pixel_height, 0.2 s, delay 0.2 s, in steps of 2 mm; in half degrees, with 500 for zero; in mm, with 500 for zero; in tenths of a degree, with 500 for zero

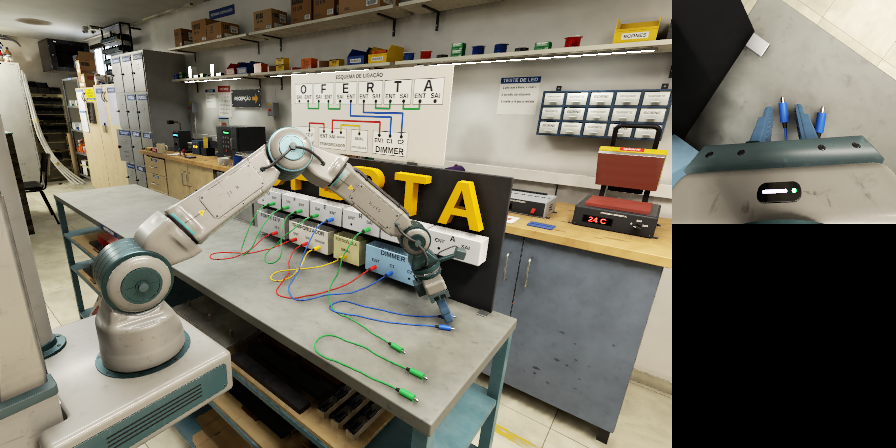R 289 487 831, 44 90 -1, -4 0 -100, 30. Base. Camera 1363, 1 29 96, 100 -2 0

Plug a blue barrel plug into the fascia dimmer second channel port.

R445312438500500500491 B500500500
